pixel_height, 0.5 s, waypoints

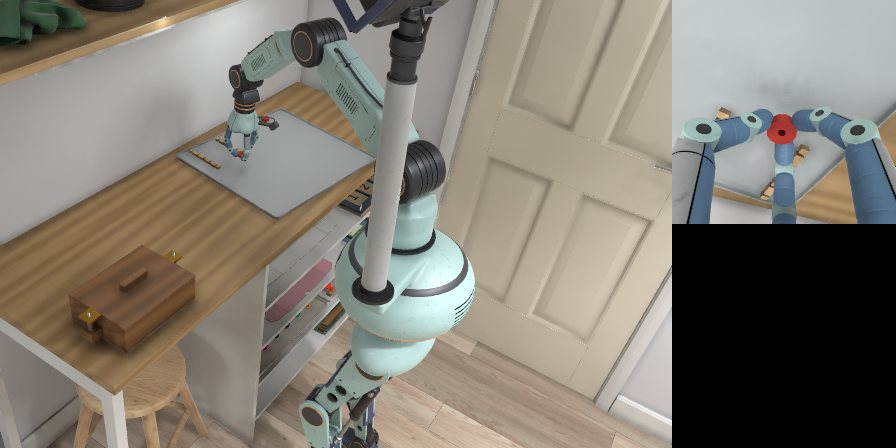R -144 1060 1685, 0 100 1, -62 0 -78, 19, tips 0 -19 146, 15 8 145, -15 9 146. Base. Camera 1115, 8 60 79, 99 -13 0

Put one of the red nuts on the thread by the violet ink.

R231141135499473499486t500512495i486493492m515491492
